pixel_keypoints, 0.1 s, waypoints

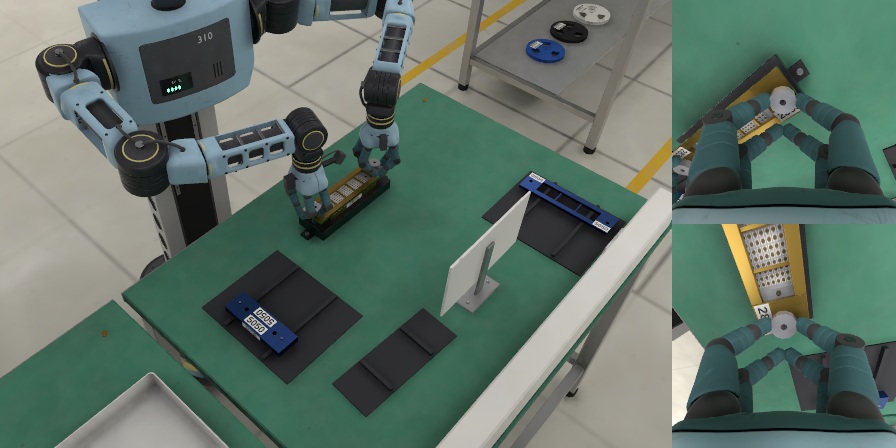R -59 -30 1429, -1 67 74, 57 61 -55, 20, tips 19 -18 130, 19 18 131, -19 7 127, -19 -6 127. L 94 -130 1521, -1 67 74, 99 -12 12, 20, tips 19 17 131, 19 -20 131, -19 -7 127, -19 5 127. Base. Camera 1108, 0 -67 -74

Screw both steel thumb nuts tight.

R470410507472464505469477509t500510497i500484494m500495498r500505498 L536351503538415497529407508t500489496i500518493m500505498r500496498 B500500500
